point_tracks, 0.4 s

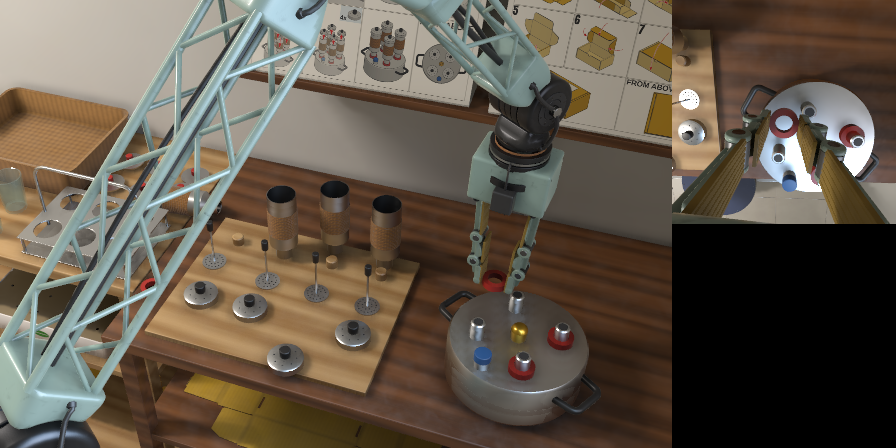R 265 79 1406, -2 76 65, 90 30 -33, 40. Camera 1145, 0 -76 -64
0: (506.2, 214.9, 1.329)
1: (478.3, 265.2, 1.416)
2: (513.1, 276.7, 1.396)

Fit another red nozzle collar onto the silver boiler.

0: (529.8, 223.5, 1.336)
1: (505.3, 274.7, 1.421)
2: (533.4, 283.1, 1.406)
